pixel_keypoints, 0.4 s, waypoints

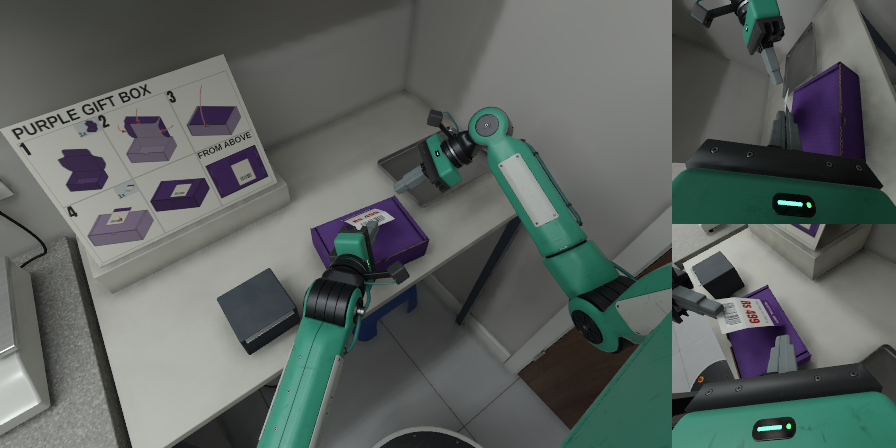R 139 -80 786, -73 47 49, -9 -78 62, 0. L 71 9 712, 36 -55 76, 22 84 50, 0. Base. Camera 1616, -4 -61 -79

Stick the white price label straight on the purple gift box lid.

R611397500564451498562438503 L527547528546500525544483521
